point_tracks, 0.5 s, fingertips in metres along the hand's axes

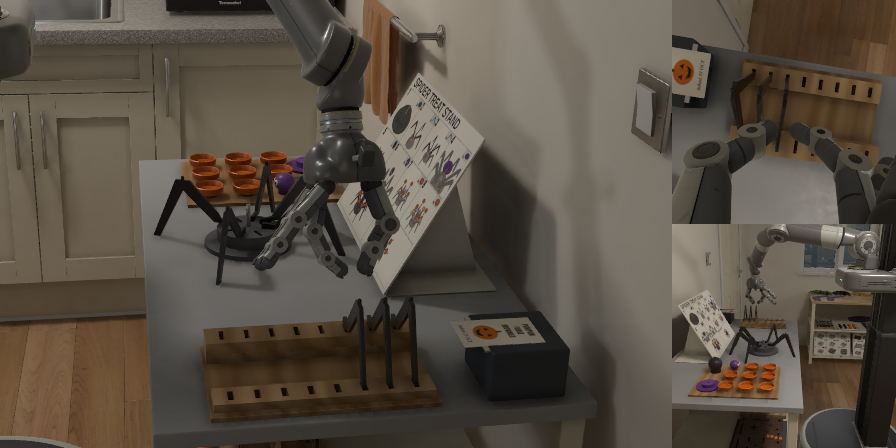R 22 50 1541, 8 100 0, -96 7 -27, 13, tips 0 -19 176, 30 124 157, 0 17 178, -30 120 161. Base. Camera 781, 3 -93 -37
0: (344.1, 172.7, 1.541)
1: (362.0, 258.7, 1.545)
2: (339.5, 260.6, 1.536)
3 thumb: (0.000, -0.019, 0.176)
4 index: (0.030, 0.124, 0.157)
5 middle: (0.000, 0.017, 0.178)
6 ring: (-0.030, 0.120, 0.161)
base: (0.000, 0.000, 0.000)

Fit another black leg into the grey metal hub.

0: (350.5, 184.5, 1.519)
1: (366.3, 272.4, 1.520)
2: (342.7, 273.6, 1.514)
5 middle: (0.000, 0.016, 0.178)
6 ring: (-0.030, 0.124, 0.157)
